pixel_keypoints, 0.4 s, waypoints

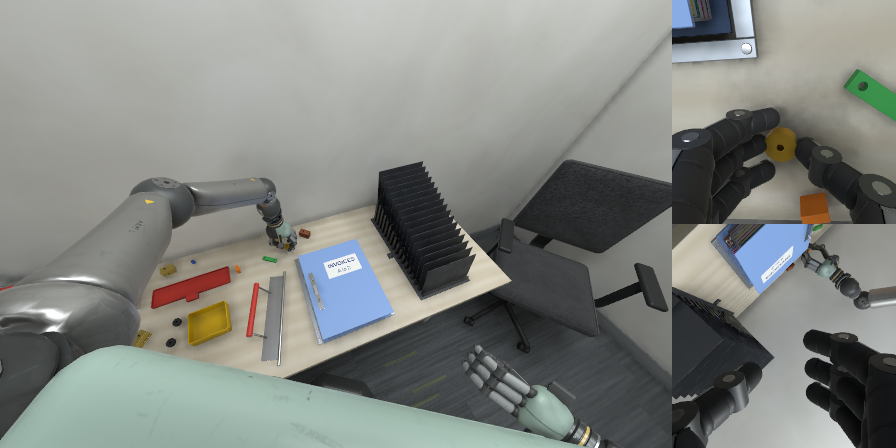R 310 288 485, -56 -43 71, -71 -19 -68, 32, tips 0 -26 145, 23 23 147, 0 24 147, -23 24 146. L -208 87 926, 7 63 78, -98 21 -8, 19, tips 0 17 144, 23 -12 145, 0 -20 147, -23 -13 145. Base. Head 10 50. Camera 797, 0 -64 -77

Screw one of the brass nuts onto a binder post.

R708782499644693504636702495t500500500i500500500m500500500r500500500 L440494389445526401452522405t500492497i500500500m500512496r500500500 B500500500
